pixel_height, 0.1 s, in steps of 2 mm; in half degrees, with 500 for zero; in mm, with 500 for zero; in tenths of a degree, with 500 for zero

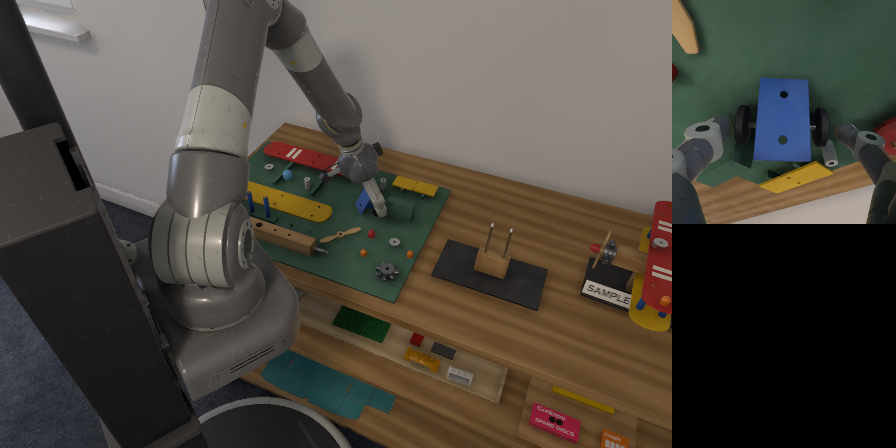R 80 832 1023, 30 95 12, -33 -2 94, 103, tips 0 -64 176, 30 124 157, 0 62 178, -30 124 157. Base. Camera 1636, -1 67 74, 100 2 0

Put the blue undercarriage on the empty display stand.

R371197399500500500501t500500500i500500500m500500500r500500500
